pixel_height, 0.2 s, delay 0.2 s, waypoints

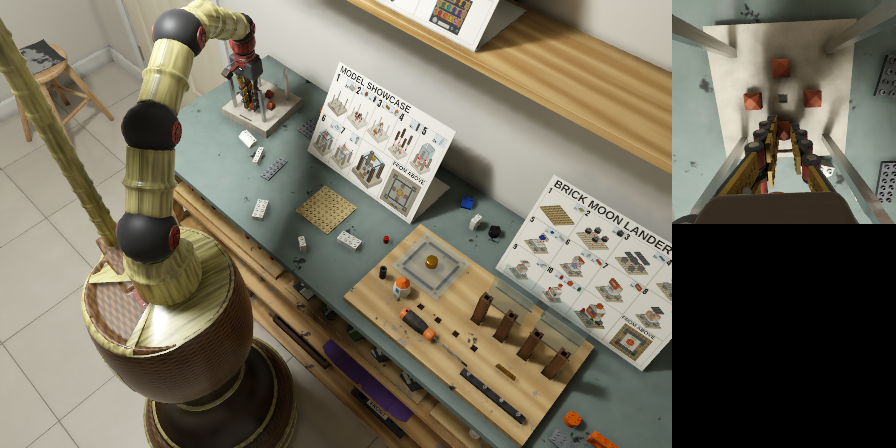R -283 1230 1383, 0 100 -1, 81 0 -58, 16. Base. Camera 1298, -1 81 59, 100 1 0

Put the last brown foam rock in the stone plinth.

R252104056500500500497 B500501500
